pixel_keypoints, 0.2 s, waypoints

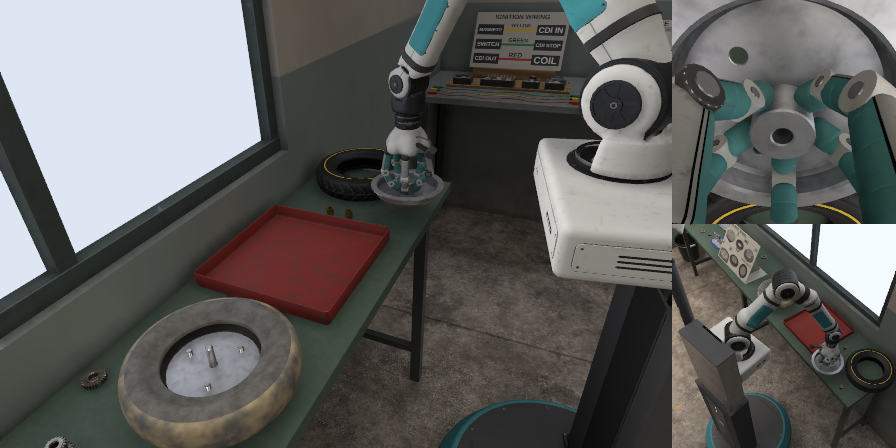R 175 -98 1151, 6 86 51, -86 -22 47, 30, tips 0 -24 146, 22 -6 146, 14 18 145, -13 18 146, -24 -7 146. Base. Camera 611, -6 -86 -51

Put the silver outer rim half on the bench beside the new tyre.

R570393520576462522563458517t500529482i463508473m472471471r526468469l539514468 B500500500
